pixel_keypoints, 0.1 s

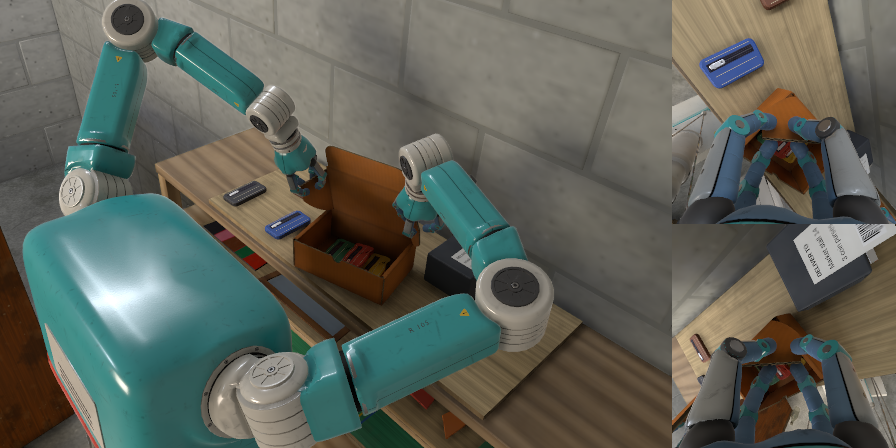R 157 -3 1125, 6 47 88, -53 77 -37, 25, tips 0 -20 123, 18 0 123, 0 19 123, -20 0 123. L -56 -86 1232, 30 56 77, 39 -81 44, 20, tips 0 15 123, 19 0 123, 0 -19 123, -19 0 123. Base. Camera 853, 3 -80 -60

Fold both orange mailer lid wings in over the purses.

R583451507583487505574510508t500504500i495500500m500495500r504500500 L454384505478432503472449507t500494500i495500500m500505500r505500500
